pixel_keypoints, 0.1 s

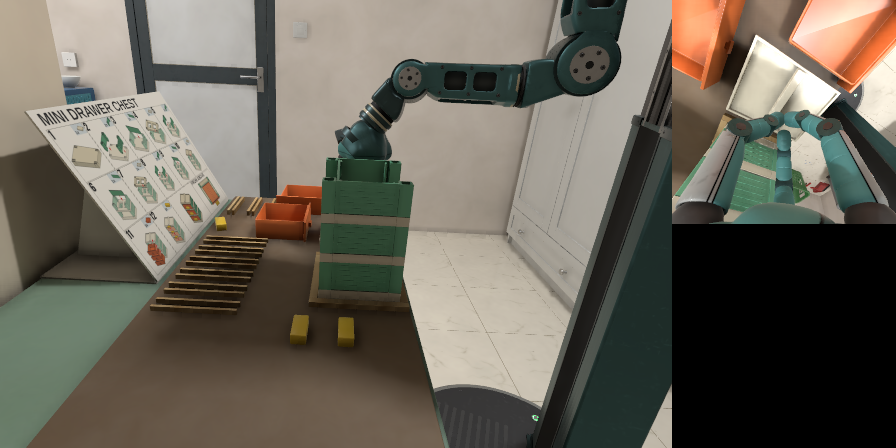R 49 -36 774, -4 93 36, 100 4 2, 8, tips 0 -7 153, 7 4 152, -19 11 153. Base. Camera 345, 5 -93 -38

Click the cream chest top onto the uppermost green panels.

R528395511518484513529485512t500502499i497499499m499500500 B500500500
